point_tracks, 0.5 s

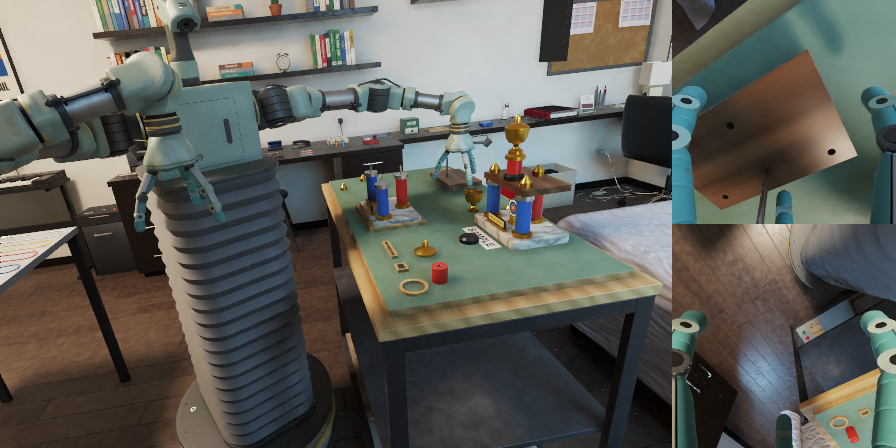R -288 -22 758, 10 92 37, 82 -29 50, 142, tips 0 -82 147, 71 41 147, -71 41 147. L 431 -169 1388, 10 92 37, 13 36 -92, 142, tips 0 82 147, 71 -41 147, -71 -41 147. Base. Camera 463, -10 -92 -37
0: (168.7, 149.1, 0.714)
1: (139.6, 223.6, 0.718)
2: (225.2, 200.4, 0.798)
3: (0.000, -0.082, 0.147)
4: (0.071, 0.041, 0.147)
5: (-0.071, 0.041, 0.147)
10: (458.7, 140.5, 1.343)
11: (468.4, 180.8, 1.313)
12: (449.0, 169.4, 1.463)
13: (0.000, 0.082, 0.147)
14: (0.071, -0.041, 0.147)
15: (-0.071, -0.041, 0.147)
base: (0.000, 0.000, 0.000)

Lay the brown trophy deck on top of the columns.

10: (458.6, 144.2, 1.348)
11: (468.1, 184.3, 1.319)
12: (449.2, 172.8, 1.466)
13: (0.000, 0.077, 0.147)
14: (0.066, -0.038, 0.147)
15: (-0.066, -0.039, 0.147)
